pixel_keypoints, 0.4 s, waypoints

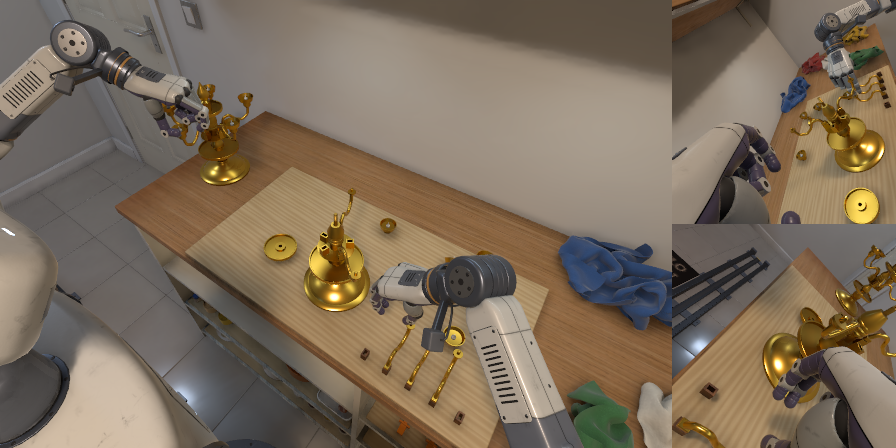R 110 166 688, 4 62 78, -83 -41 37, 33, tips 15 23 124, 23 71 125, 7 71 125, -10 40 66, -21 39 60. L -279 -173 714, 30 68 67, -94 10 33, 25, tips 17 -19 106, 17 -74 107, 6 -44 74, -10 -40 66, -21 -39 60. Base. Camera 1603, -1 -67 -74

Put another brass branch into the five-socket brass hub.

R566622477575681474547655481t500500500i500500500m500500500r500500499l500500500 L318279501346369502367363499t500500500i500500500m500500499r500500499l501500499 B500501500
